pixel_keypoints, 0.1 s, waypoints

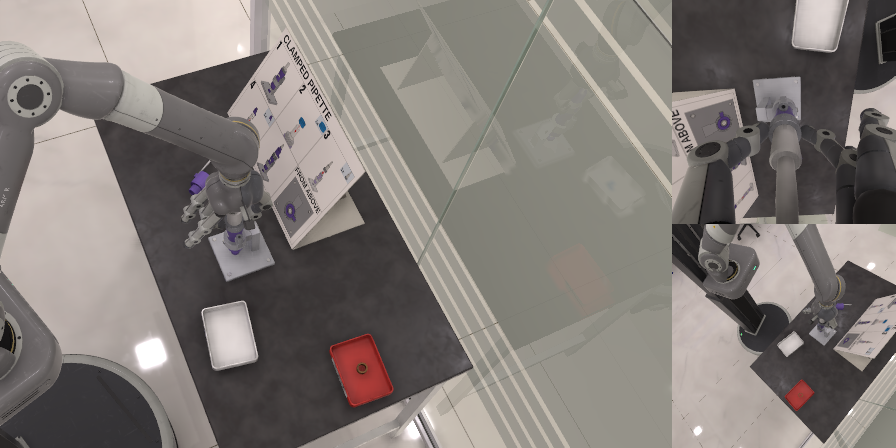R -214 -11 1551, -12 46 88, -94 22 -24, 40, tips 0 -32 175, 30 106 172, 0 32 178, -30 99 175. Camera 1555, 11 -47 -88

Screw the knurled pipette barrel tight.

R399448500414485501383497500t500497500i500499501m500503500r500500500
